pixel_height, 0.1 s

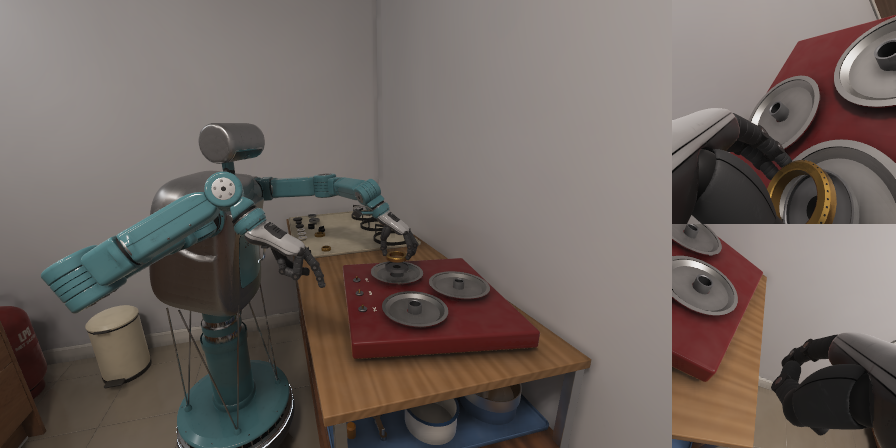R -109 297 572, 0 100 0, 97 0 -24, 0, tips 32 78 95, 29 110 121, 5 40 64. L 177 393 937, 0 100 -1, -88 0 47, 62, tips 15 -8 124, 21 -85 125, 4 -85 125. Base. Camera 529, -1 29 96, 100 5 0

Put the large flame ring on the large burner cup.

R289284232t500500500i500500500m500500500 L396258117500500500485t500485499i500510499m500506499 B500500500
